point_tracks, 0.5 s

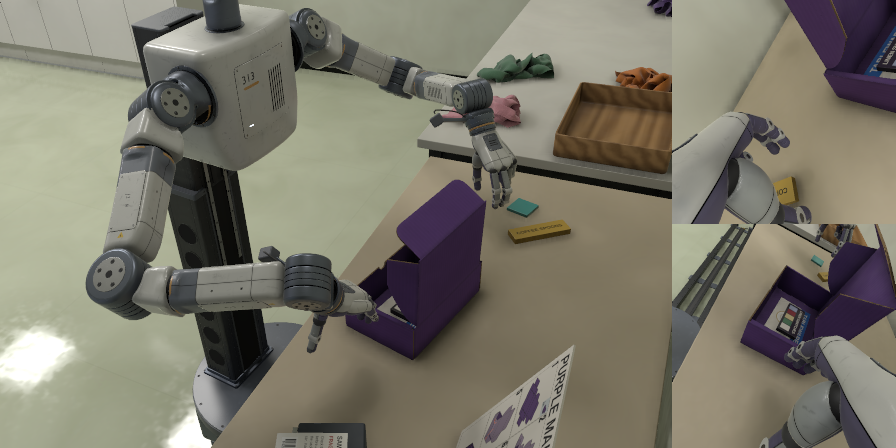R -1 183 1176, -9 77 64, 66 -43 61, 96, tips 15 -12 123, 21 106 124, 5 106 125, -13 107 122, -28 103 103. L 345 -69 1516, 8 83 55, -38 -49 79, 68, tips 15 -5 124, 24 -88 126, 6 -88 125, -10 -40 66, -22 -39 60. Base. Camera 964, -7 -82 -57
0: (340.8, 278.2, 1.100)
1: (311.6, 344.8, 1.140)
2: (355.4, 310.1, 1.211)
3: (0.015, -0.012, 0.123)
4: (0.021, 0.106, 0.124)
5: (0.005, 0.106, 0.125)
6: (-0.013, 0.107, 0.122)
7: (-0.028, 0.103, 0.103)
10: (489.9, 145.3, 1.450)
11: (476.5, 184.1, 1.551)
12: (498.2, 201.6, 1.482)
13: (0.015, -0.005, 0.124)
14: (0.024, -0.088, 0.126)
15: (0.006, -0.088, 0.125)
16: (-0.010, -0.040, 0.066)
17: (-0.022, -0.039, 0.060)
base: (0.000, 0.000, 0.000)

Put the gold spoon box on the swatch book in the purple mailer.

0: (340.9, 278.3, 1.100)
1: (311.7, 344.9, 1.141)
2: (355.5, 310.2, 1.212)
5: (0.004, 0.105, 0.126)
6: (-0.013, 0.106, 0.121)
7: (-0.028, 0.104, 0.103)
10: (515.8, 168.5, 1.485)
11: (503.8, 204.4, 1.587)
12: (520.9, 223.8, 1.515)
14: (0.023, -0.088, 0.126)
16: (-0.010, -0.040, 0.065)
17: (-0.021, -0.039, 0.059)
